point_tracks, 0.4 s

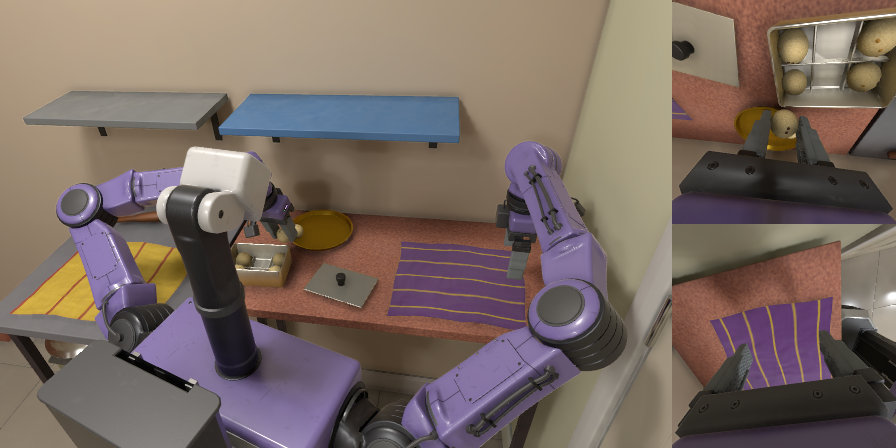R 362 66 940, 6 81 58, -23 58 -78, 94. L -124 21 1091, 26 58 77, -90 -14 41, 37. Base. Camera 1536, -6 -81 -59
0: (523.0, 206.4, 0.870)
1: (510.6, 238.3, 0.984)
2: (514.4, 273.9, 0.895)
10: (263.6, 200.4, 0.998)
11: (272.6, 230.2, 1.102)
12: (293.1, 233.6, 1.079)
base: (0.000, 0.000, 0.000)

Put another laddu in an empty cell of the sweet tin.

0: (523.0, 206.5, 0.870)
1: (510.7, 238.4, 0.984)
2: (514.5, 273.9, 0.895)
10: (243.9, 204.1, 0.972)
11: (245.7, 244.0, 1.057)
12: (267.7, 245.8, 1.044)
